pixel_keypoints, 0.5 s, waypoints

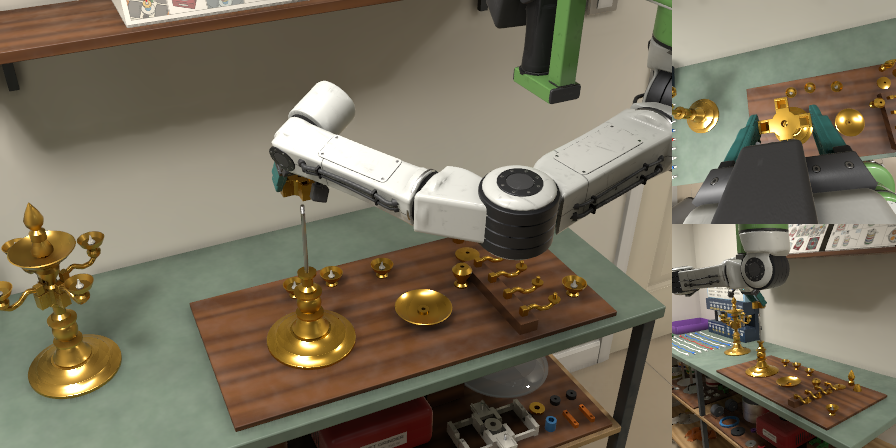R -62 -81 1348, -20 36 91, 93 -22 29, 70. Base. Camera 1035, -4 -84 -54

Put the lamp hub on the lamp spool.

R476392506442445506485431504
